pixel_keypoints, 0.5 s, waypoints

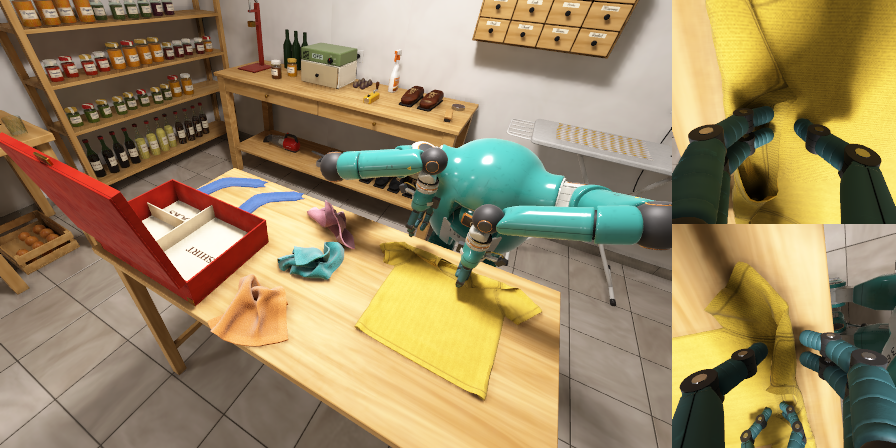R 250 14 987, -4 77 63, 65 -46 60, 30, tips 0 -24 146, 12 23 146, -12 23 146. L 368 162 929, -2 74 67, -51 57 -65, 19, tips 0 18 145, 12 -18 147, -12 -17 147. Base. Camera 714, 5 -78 -63

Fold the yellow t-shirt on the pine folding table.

R587458500575510503581501497t500501500i500500500m500500500 L634541503620590500624574506t500500500i500500500m500500500 B500500500
